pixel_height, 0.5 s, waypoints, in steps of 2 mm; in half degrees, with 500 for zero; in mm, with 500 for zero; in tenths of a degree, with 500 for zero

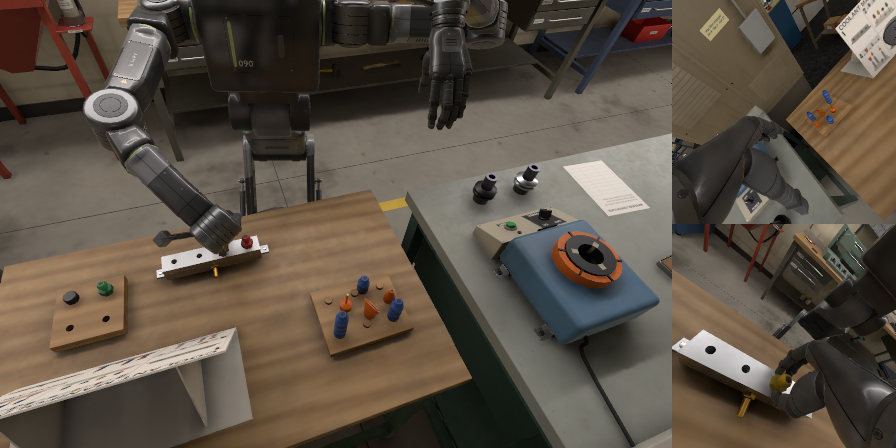R -232 740 509, -1 100 0, -26 0 97, 20, tips 16 29 124, 25 64 126, 7 64 125, -10 43 56, -22 42 51. L 210 417 647, 0 100 0, -7 0 100, 96, tips 15 12 123, 21 -106 124, 4 -106 125, -13 -107 122, -28 -104 102. Base. Camera 1640, 4 78 62, 100 -6 0

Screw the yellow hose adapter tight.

R221245450499632500485t501518494i497489496m499490496r499500500l501500500 L427104611 B500500500
